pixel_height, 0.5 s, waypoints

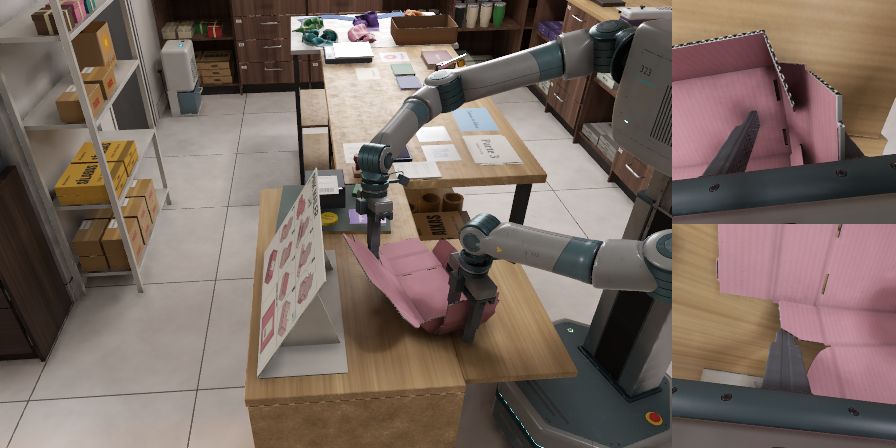R 83 897 1100, -1 96 -28, 32 -26 -91, 0. L 271 924 884, -5 100 0, 32 2 -95, 69. Base. Camera 938, -1 58 81, 100 1 0

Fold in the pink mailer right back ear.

R399258038508500499501 L458328000496499500501 B500500500
